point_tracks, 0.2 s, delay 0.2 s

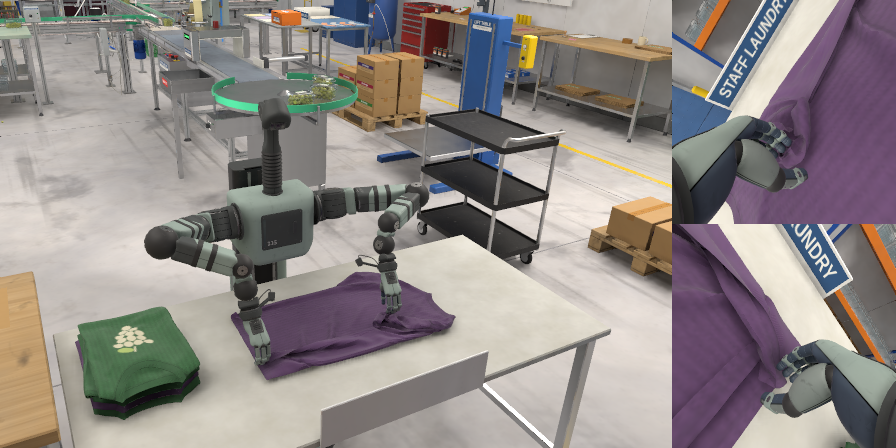R -219 378 1750, -11 82 56, 48 53 -69, 34, tips 13 16 104, 17 62 105, 3 63 105, -10 63 103. L 165 268 1967, -5 86 51, -31 -50 81, 35, tips 13 -16 105, 18 -63 105, 4 -63 105, -11 -63 102. Base. Camera 1925, 2 -90 -43
0: (261.4, 323.0, 1.683)
1: (255.8, 346.9, 1.769)
2: (263.2, 359.7, 1.731)
3: (0.013, 0.016, 0.104)
4: (0.017, 0.062, 0.105)
5: (0.003, 0.063, 0.105)
6: (-0.010, 0.063, 0.103)
10: (389.1, 275.2, 1.905)
11: (382.4, 300.0, 1.989)
12: (388.8, 310.3, 1.944)
13: (0.013, -0.016, 0.105)
14: (0.018, -0.063, 0.105)
15: (0.004, -0.063, 0.105)
16: (-0.011, -0.063, 0.102)
base: (0.000, 0.000, 0.000)

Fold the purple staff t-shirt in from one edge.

0: (258.2, 318.0, 1.700)
1: (251.5, 338.9, 1.791)
2: (258.7, 352.5, 1.756)
4: (0.017, 0.063, 0.105)
10: (386.2, 274.4, 1.909)
11: (377.2, 292.7, 2.009)
12: (382.8, 305.2, 1.972)
16: (-0.010, -0.063, 0.102)
